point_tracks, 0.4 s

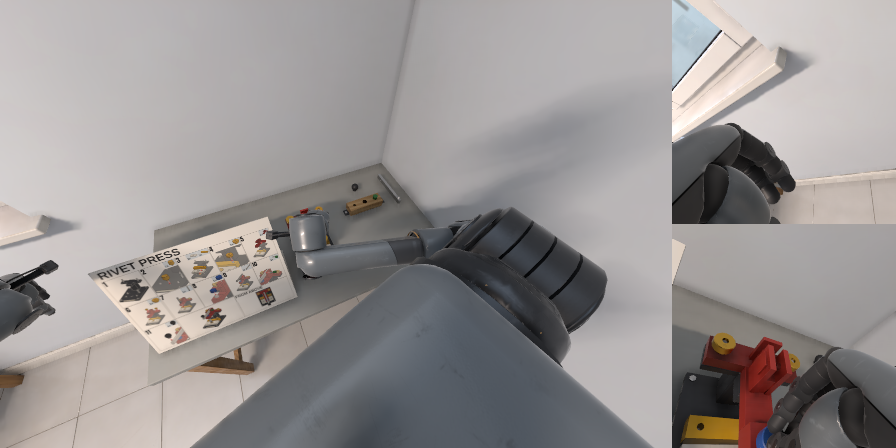R -66 36 687, -1 56 83, 12 -82 56, 0, tips 17 39 122, 24 54 124, 6 55 123, -13 40 67. L -685 187 522, -9 70 71, 85 43 -30, 35, tips 16 -21 124, 26 -72 125, 6 -73 125, -13 -40 67. Base. Head -39 55. Camera 1534, 0 -57 -82
0: (310.6, 211.0, 0.588)
1: (313.1, 237.6, 0.681)
2: (314.2, 232.0, 0.693)
3: (0.017, 0.039, 0.122)
4: (0.024, 0.054, 0.124)
5: (0.006, 0.055, 0.123)
6: (-0.013, 0.040, 0.067)
10: (-10.4, 275.9, 0.437)
11: (46.6, 309.4, 0.514)
12: (36.0, 296.9, 0.530)
13: (0.016, -0.021, 0.124)
14: (0.026, -0.072, 0.125)
15: (0.006, -0.073, 0.125)
16: (-0.013, -0.040, 0.067)
base: (0.000, 0.000, 0.000)
head: (-0.673, 0.963)

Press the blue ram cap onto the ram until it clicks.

0: (310.7, 211.1, 0.589)
1: (313.1, 239.9, 0.678)
2: (314.9, 230.7, 0.697)
3: (0.016, 0.031, 0.125)
4: (0.025, 0.062, 0.126)
5: (0.006, 0.060, 0.125)
10: (-9.3, 275.0, 0.439)
11: (47.2, 308.7, 0.515)
12: (36.6, 296.3, 0.532)
13: (0.017, -0.022, 0.124)
